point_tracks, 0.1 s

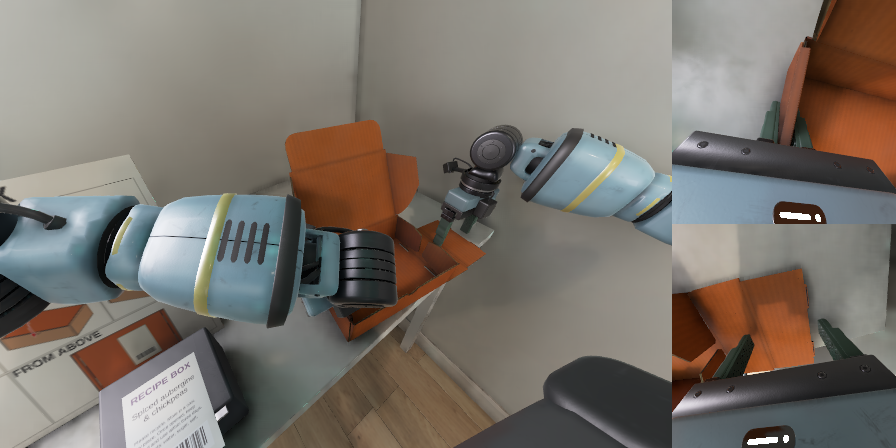R 281 23 539, -5 78 62, 87 -27 42, 90. L -22 128 426, -25 37 89, 86 -34 38, 13. Base. Head -19 40. Camera 392, 0 -76 -65
0: (473.9, 188.7, 0.464)
1: (436.5, 239.5, 0.515)
2: (466.3, 226.1, 0.562)
10: (339.9, 281.4, 0.319)
11: (330.8, 286.4, 0.432)
12: (315.3, 294.3, 0.420)
base: (0.000, 0.000, 0.000)
head: (-0.334, 0.706)

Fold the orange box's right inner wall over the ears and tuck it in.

0: (470.9, 194.3, 0.475)
1: (434.5, 243.4, 0.526)
2: (463.8, 230.0, 0.572)
10: (340.0, 287.5, 0.331)
11: (329.5, 289.0, 0.445)
12: (314.5, 296.8, 0.432)
